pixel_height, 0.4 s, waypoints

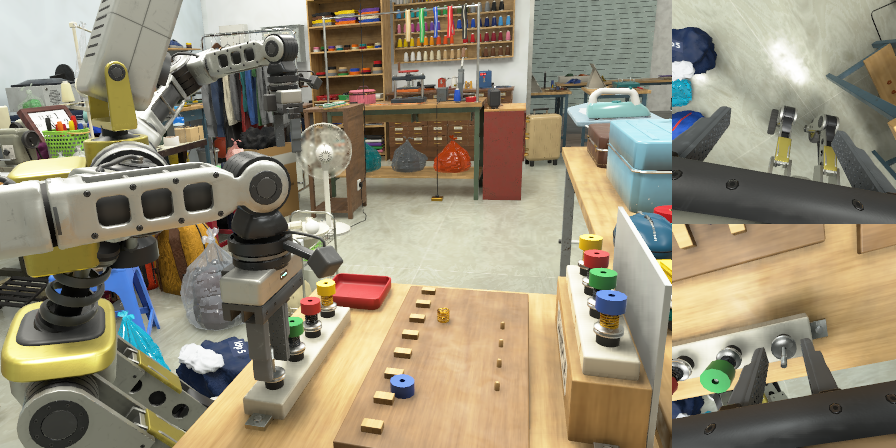R -92 321 571, 0 100 0, -32 0 -95, 36. L -119 165 1263, 0 100 0, 38 0 -92, 110. Base. Camera 377, -2 27 96, 100 6 0

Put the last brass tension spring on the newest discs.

R298312101500500500491 L287143212 B500500500
